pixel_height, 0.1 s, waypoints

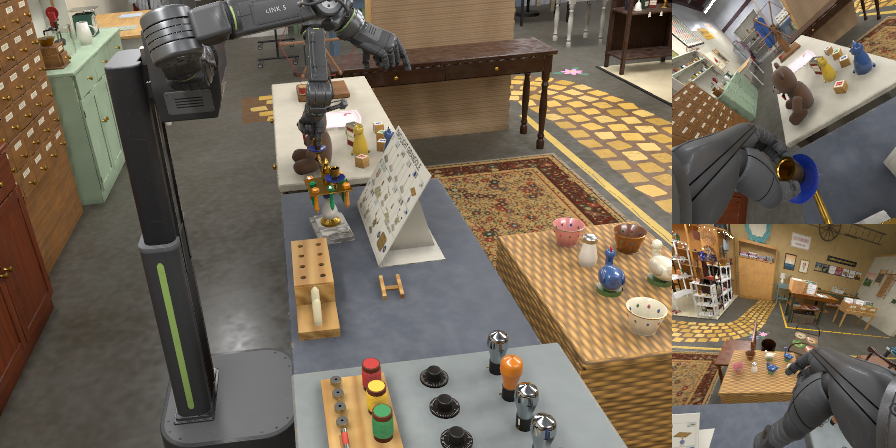R 84 338 1355, 17 87 45, 94 0 -35, 53, tips 12 -5 104, 12 84 105, 5 37 62, -8 34 55, -18 33 50. L -108 702 1927, 0 100 0, 35 0 -94, 21, tips 12 -23 104, 20 -57 105, 6 -56 105, -9 -36 47, -18 -35 43. Base. Camera 961, -3 46 89, 100 7 0

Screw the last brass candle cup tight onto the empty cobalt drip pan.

R386065623501500499501t499499500i499499500m500500499l500500499 L316140259500493500488t500501500i500499500m500499500r500501500l500500500 B500500500
